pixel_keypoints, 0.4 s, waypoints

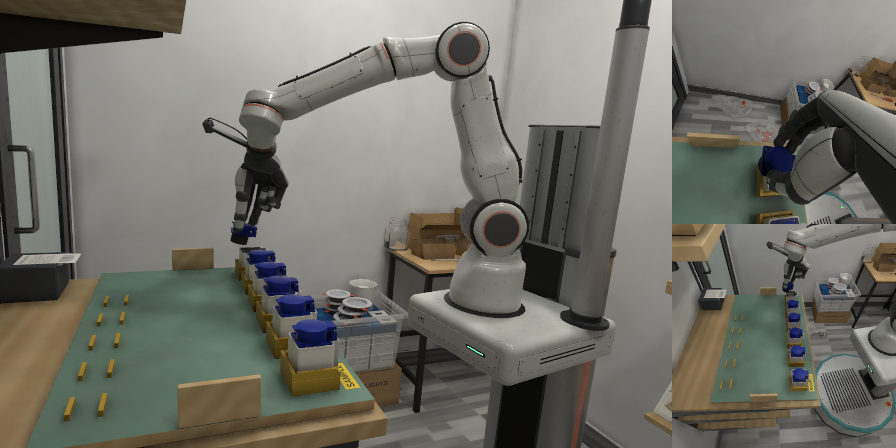R -225 -4 1134, -25 96 13, 9 -11 99, 37, tips 21 36 176, 33 94 178, 8 95 178, -14 59 80, -31 59 73. Base. Camera 380, 5 -98 -19

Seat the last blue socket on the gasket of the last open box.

R435431507420502510422499497t502521494i499490497m500491497r499502499l501500500 B500500500
